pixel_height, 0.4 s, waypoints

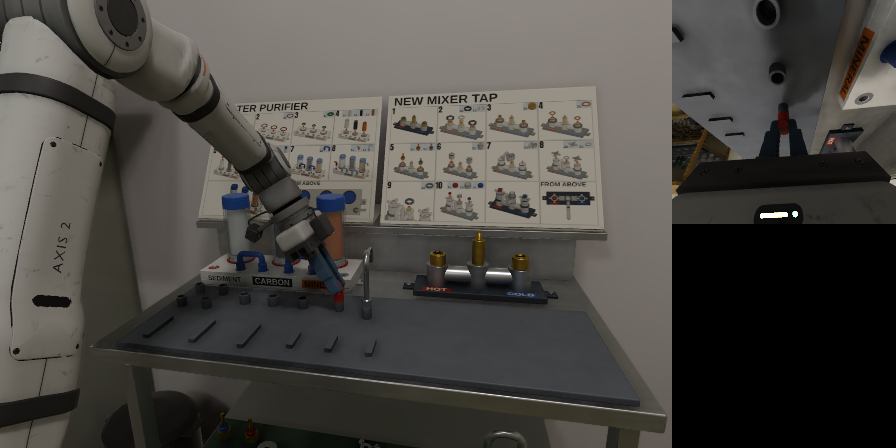R -13 285 696, 48 87 -14, 28 0 96, 12. Camera 343, -1 25 97, 100 4 0

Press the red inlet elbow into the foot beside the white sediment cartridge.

R330264091500500500488
